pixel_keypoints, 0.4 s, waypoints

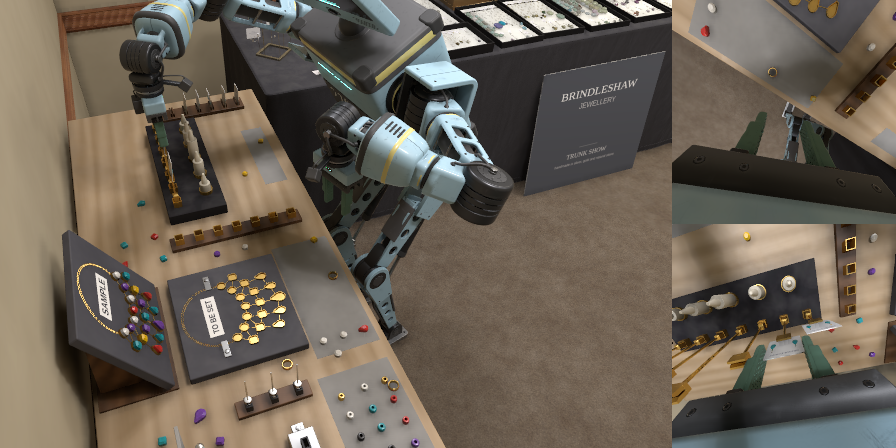R -429 -219 1427, 1 72 69, 35 65 -68, 49. L 3 -48 1296, -1 73 69, -66 -52 54, 48. Base. Camera 1033, 2 -73 -68

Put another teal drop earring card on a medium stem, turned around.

R313286487322339491327366485 L501403500 B500500500
